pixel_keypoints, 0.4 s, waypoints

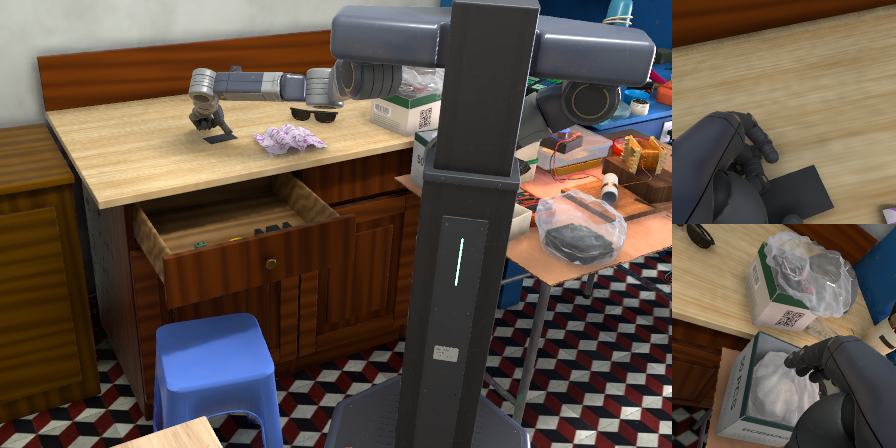R 292 -283 1797, -10 86 50, -13 -51 85, 96, tips 15 -12 123, 21 106 124, 4 106 125, -13 107 122, -28 104 102. L -311 -256 1996, 33 65 68, 61 40 -68, 31, tips 15 -15 108, 16 -79 108, 6 -44 74, -10 -40 66, -21 -39 59. Camera 938, 5 -88 -48

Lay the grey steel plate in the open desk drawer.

R626257500623341500611315500 L365324506390378508382370505t500500500i499500500m500500500r500501500l500500500
